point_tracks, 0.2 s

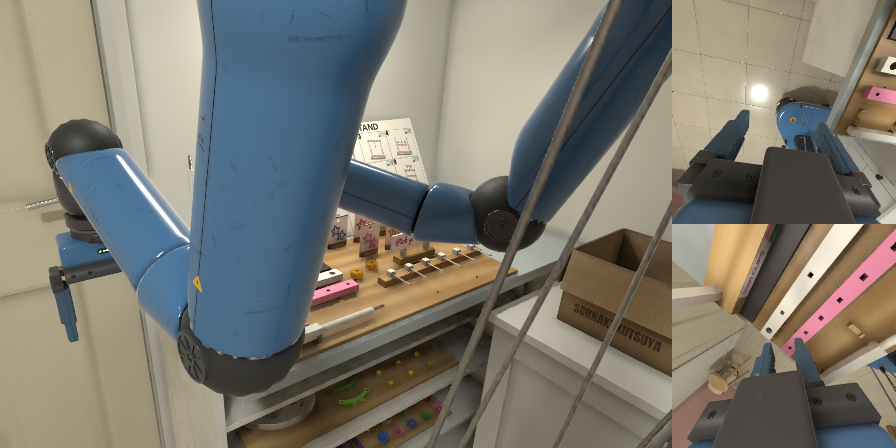R -149 91 796, -34 83 44, 93 38 1, 30. L -295 123 617, -2 93 37, 82 -20 54, 94. Base. Camera 483, 2 -93 -37
0: (268.5, 217.9, 0.744)
1: (235.4, 270.5, 0.796)
2: (262.4, 281.4, 0.797)
10: (99.6, 232.7, 0.572)
11: (158.4, 302.9, 0.648)
12: (66.4, 328.8, 0.587)
base: (0.000, 0.000, 0.000)

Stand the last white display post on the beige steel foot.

0: (278.6, 220.9, 0.748)
1: (243.3, 275.1, 0.792)
2: (269.2, 287.8, 0.787)
10: (99.7, 232.5, 0.572)
11: (158.5, 302.7, 0.648)
12: (66.6, 328.5, 0.587)
